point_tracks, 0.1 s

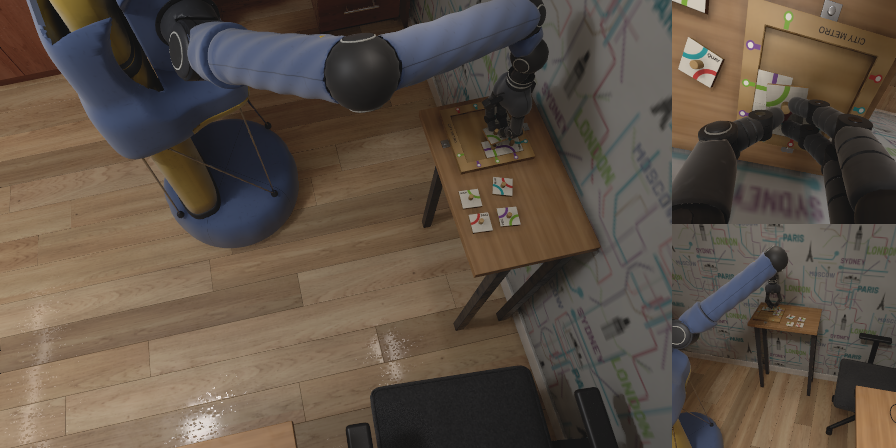R 425 -249 1335, 6 42 91, -37 -83 41, 0, tips 0 -11 177, 15 14 179, -15 8 177. Base. Camera 1994, -5 -40 -91
0: (511.5, 96.9, 1.226)
1: (501.9, 129.5, 1.330)
2: (498.0, 123.6, 1.339)
3: (0.000, -0.011, 0.177)
4: (0.015, 0.014, 0.179)
5: (-0.015, 0.008, 0.177)
base: (0.000, 0.000, 0.000)

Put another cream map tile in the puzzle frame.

0: (503.9, 92.9, 1.247)
1: (494.1, 125.2, 1.352)
2: (491.3, 119.1, 1.360)
3: (0.000, -0.007, 0.175)
4: (0.015, 0.007, 0.176)
